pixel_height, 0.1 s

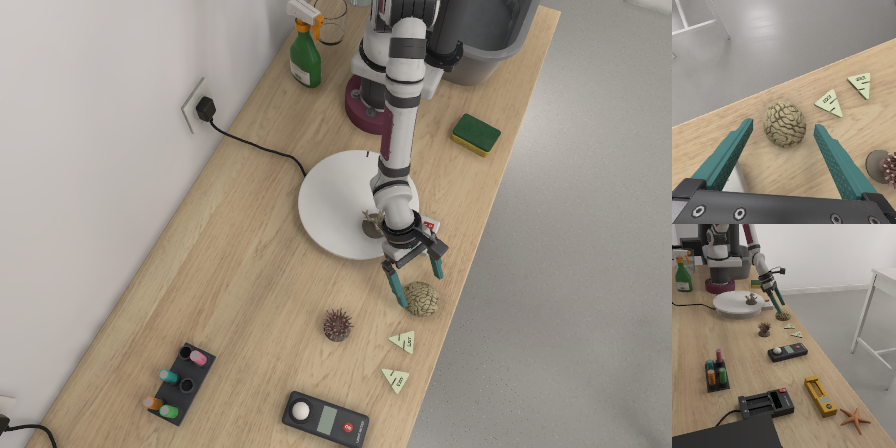R 168 925 284, 31 87 -39, -79 1 -61, 80. Camera 983, 1 91 41, 100 -1 0

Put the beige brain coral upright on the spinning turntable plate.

R419293030500500500500
